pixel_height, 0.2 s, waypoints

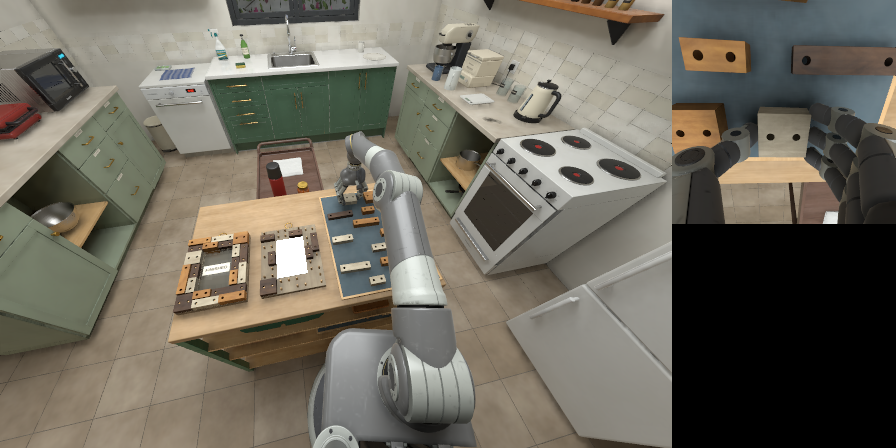R 69 768 790, -5 100 -1, -98 -5 -18, 54, tips 0 -40 176, 30 37 178, 0 37 178, -30 37 178. Base. Camera 815, 0 78 63, 100 0 0

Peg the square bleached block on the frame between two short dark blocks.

R348193073500500499485t500509498i500495499m500495499r500495499 B500500500
